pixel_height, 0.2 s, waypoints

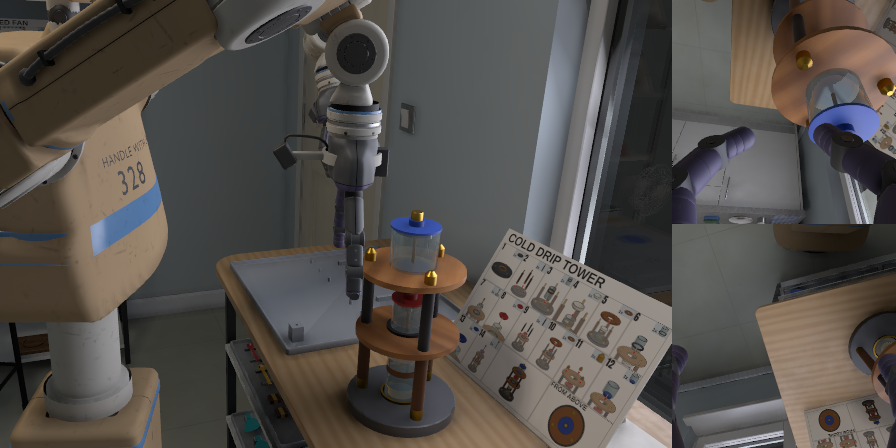R 25 277 678, 0 100 0, -10 0 100, 126, tips 0 -74 146, 0 74 147. L 42 262 1015, 25 91 -34, 80 0 60, 40, tips 0 28 146, 0 -28 147. Base. Camera 687, 2 33 95, 100 -5 0

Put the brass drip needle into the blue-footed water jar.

done
